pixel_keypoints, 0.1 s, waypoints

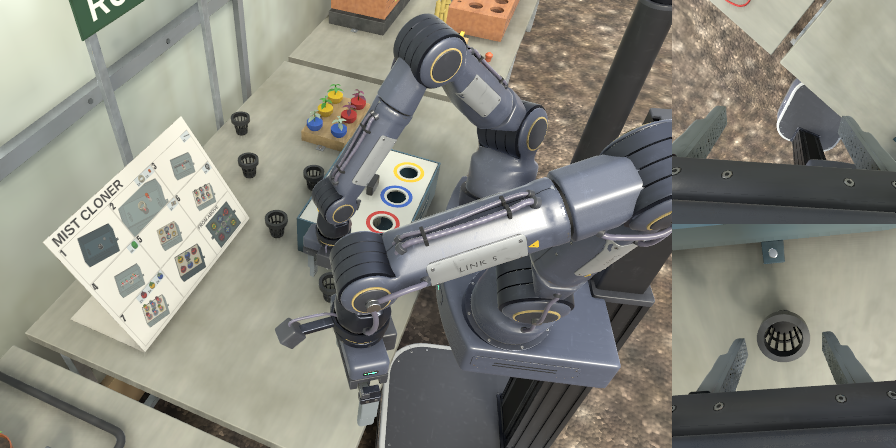R -9 111 1213, -3 69 72, 92 30 -25, 73. L 25 207 774, -3 69 72, -22 -71 67, 110. Base. Camera 1025, 3 -69 -72

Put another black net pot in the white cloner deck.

R496527511480575507510591512 L522650500506664500529791501 B501500500
